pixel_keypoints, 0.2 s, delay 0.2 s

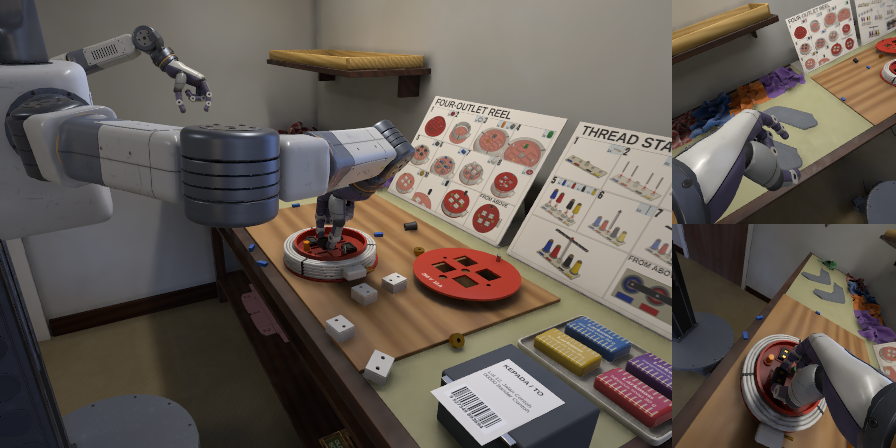R -18 28 840, -19 94 30, -45 -35 82, 13, tips 15 28 124, 15 66 125, 6 45 63, -10 42 56, -22 42 51. L -403 -332 1276, 10 99 3, -95 11 -31, 27, tips 15 -14 124, 21 -77 125, 6 -34 76, -9 -32 67, -20 -34 61. Base. Camera 1225, 0 -92 -39

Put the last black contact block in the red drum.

R501436506491531511487524499t500510497i501490497m500500500r500500500l501499500 L355263500352326501366325499t500500500i500500500m500500500r500500501l501500501 B500500500
